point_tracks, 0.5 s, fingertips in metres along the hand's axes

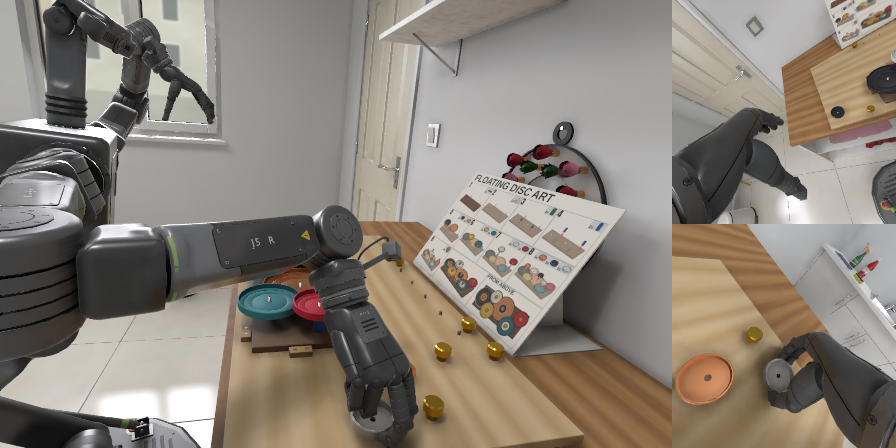R 47 232 445, -7 96 28, 57 26 -78, 49, tips 15 13 124, 24 77 125, 6 78 125, -10 40 59, -21 40 54. L -414 -297 1017, -7 96 27, -89 7 -46, 96, tips 15 12 123, 21 -106 124, 4 -106 125, -13 -107 122, -28 -104 102. Base. Camera 372, 7 -96 -27
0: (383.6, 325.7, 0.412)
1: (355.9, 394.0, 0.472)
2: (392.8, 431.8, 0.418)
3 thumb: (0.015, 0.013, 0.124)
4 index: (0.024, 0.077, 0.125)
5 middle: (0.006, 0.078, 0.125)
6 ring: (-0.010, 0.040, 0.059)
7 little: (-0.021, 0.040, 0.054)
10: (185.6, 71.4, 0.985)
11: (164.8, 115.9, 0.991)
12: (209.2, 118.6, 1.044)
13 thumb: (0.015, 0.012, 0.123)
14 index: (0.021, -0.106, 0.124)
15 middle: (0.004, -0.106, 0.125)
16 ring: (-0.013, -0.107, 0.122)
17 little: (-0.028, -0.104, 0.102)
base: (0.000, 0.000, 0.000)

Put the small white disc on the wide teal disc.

0: (382.2, 279.0, 0.404)
1: (357.9, 357.6, 0.458)
2: (387.0, 383.8, 0.416)
3 thumb: (0.016, 0.028, 0.123)
4 index: (0.023, 0.069, 0.124)
5 middle: (0.006, 0.070, 0.123)
6 ring: (-0.010, 0.042, 0.057)
7 little: (-0.021, 0.041, 0.052)
